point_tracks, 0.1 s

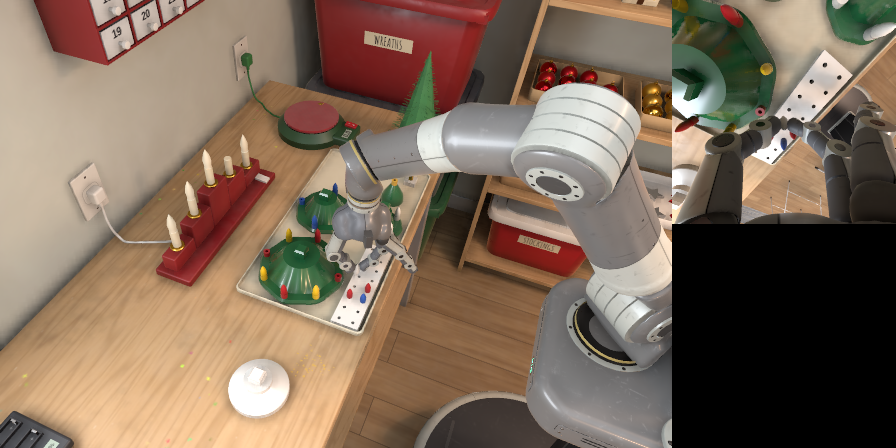R 45 83 1074, -3 70 72, 98 -10 14, 6, tips 0 -16 175, 30 104 172, 0 14 177, -30 112 167. Camera 896, 3 -70 -72
0: (360.2, 222.8, 0.988)
1: (350.2, 263.2, 1.072)
2: (362.4, 261.8, 1.076)
3: (0.000, -0.016, 0.175)
4: (0.030, 0.104, 0.172)
5: (0.000, 0.014, 0.177)
6: (-0.030, 0.112, 0.167)

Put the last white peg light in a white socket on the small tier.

0: (363.3, 206.8, 1.012)
1: (354.6, 246.6, 1.098)
2: (363.9, 247.3, 1.098)
3: (0.000, -0.009, 0.173)
4: (0.030, 0.108, 0.170)
5: (0.000, 0.003, 0.173)
6: (-0.030, 0.104, 0.172)
